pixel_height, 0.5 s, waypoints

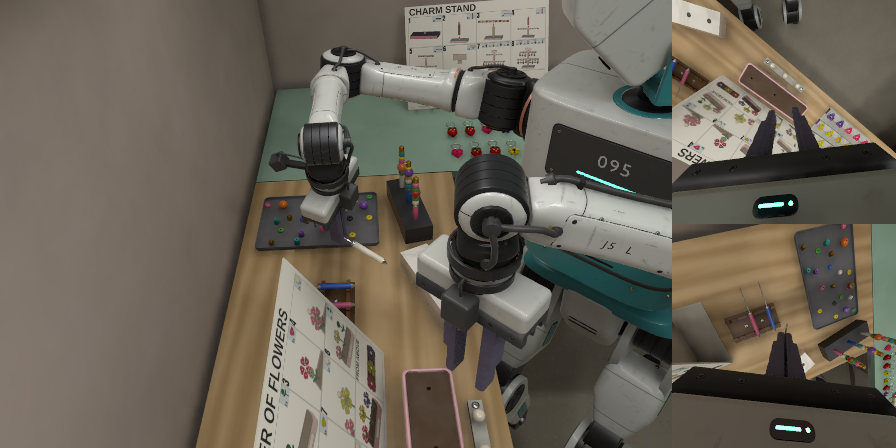R -57 690 761, 1 96 27, 45 -25 86, 1. L 109 566 373, 0 100 0, 70 0 -71, 30. Base. Camera 864, -6 66 75, 100 9 0

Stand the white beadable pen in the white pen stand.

R375221172535534542499 L469366298500500500500 B500500500
